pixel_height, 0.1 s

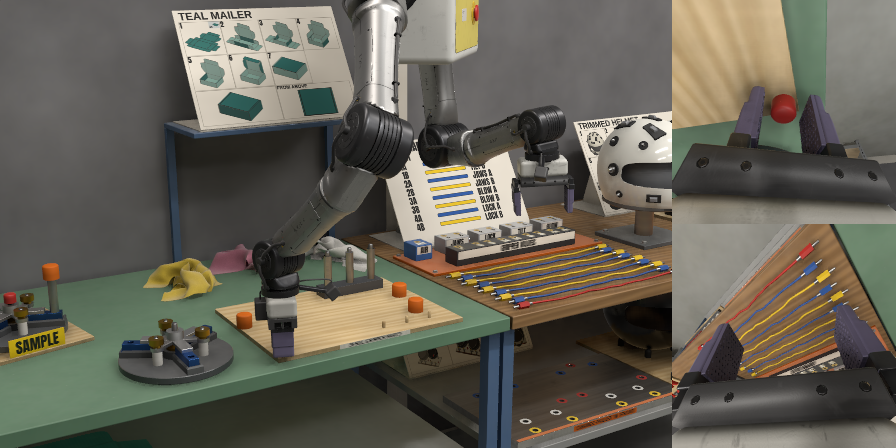R 423 451 1875, 6 100 3, -100 5 5, 94. L -112 644 1612, 1 100 0, 12 0 -99, 38. Base. Camera 672, 0 25 97, 100 2 0

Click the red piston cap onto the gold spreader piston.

R542206222 L281344029500500500462 B500500500
